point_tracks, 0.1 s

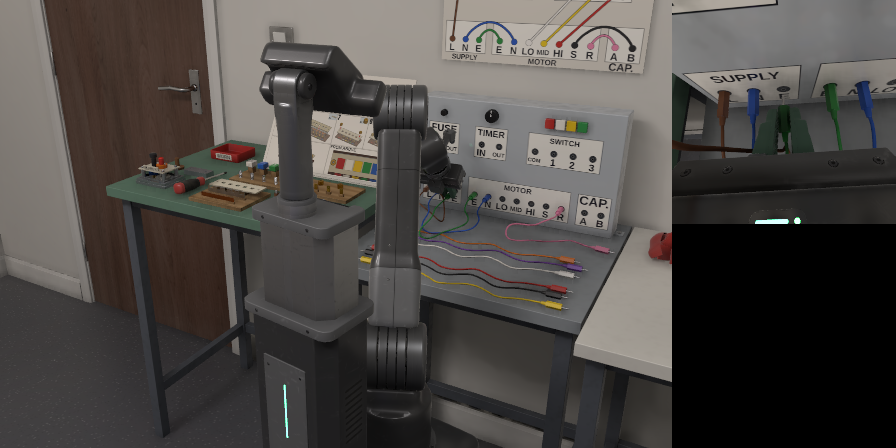R 292 -82 1781, 35 43 83, 87 18 -46, 12. Base. Camera 671, -2 -92 -38
0: (437.2, 168.0, 1.682)
1: (442.1, 190.2, 1.789)
2: (453.8, 192.1, 1.774)
base: (0.000, 0.000, 0.000)

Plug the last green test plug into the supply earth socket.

0: (437.6, 167.3, 1.683)
1: (444.9, 189.9, 1.787)
2: (452.2, 191.2, 1.778)
